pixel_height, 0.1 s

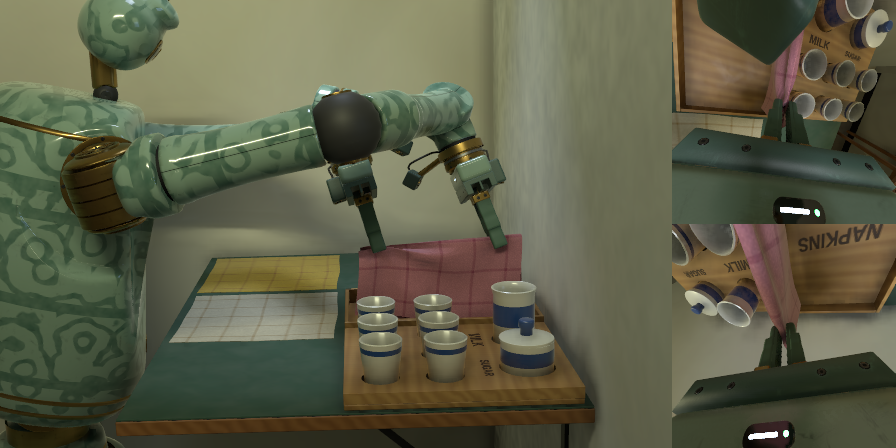R 228 326 1380, 33 90 -29, 2 31 95, 9. L 49 326 1378, 26 92 -29, -3 -30 -95, 7. Base. Camera 467, -1 21 98, 100 4 0

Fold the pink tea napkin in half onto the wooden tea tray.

R496243134500500500499 L377247135500500500499 B500500500
